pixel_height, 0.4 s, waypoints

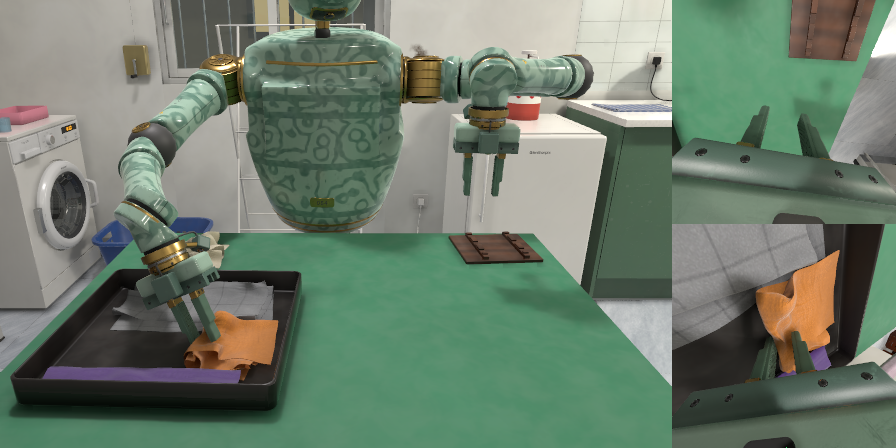R -208 449 692, 40 88 -25, 90 -43 -8, 22. L 273 288 940, 0 100 0, 99 0 -12, 41. Base. Camera 479, 0 36 93, 100 1 0

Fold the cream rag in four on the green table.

R185332035501501509500 L480188192 B500500500
